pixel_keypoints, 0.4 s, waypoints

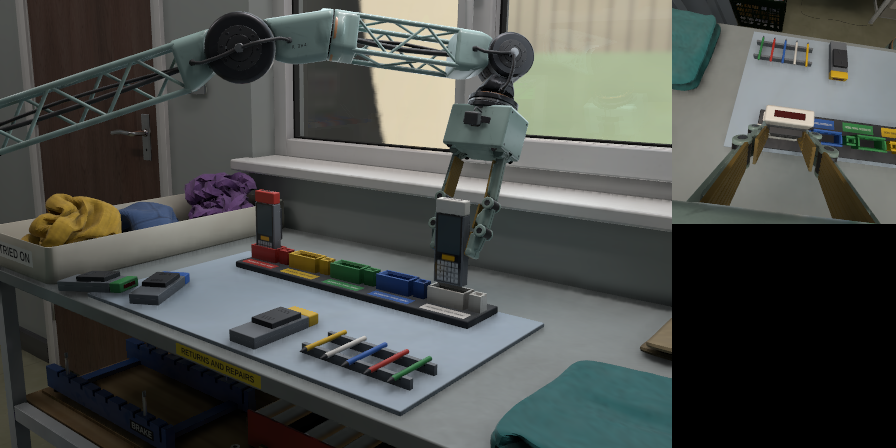R 213 29 1261, -27 96 -11, -76 -14 64, 57. Base. Camera 439, 0 -98 -22

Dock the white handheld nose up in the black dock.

R636429500635530503604522497 B500500500
